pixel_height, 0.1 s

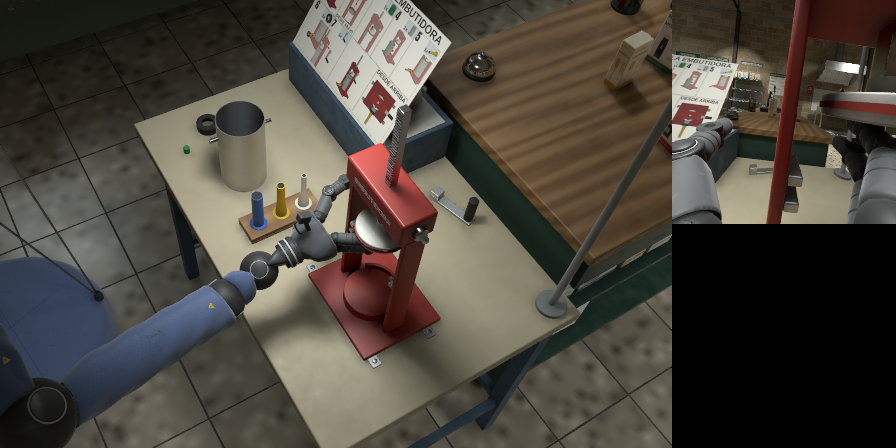R 134 1151 870, 84 -21 50, 50 -7 -86, 142, tips 0 -80 177, 15 90 175, -15 79 178. Base. Camera 1387, 4 81 58, 100 -5 0

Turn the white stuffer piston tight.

R354196239497500498498t500499500i500495502m500500500 B500500500
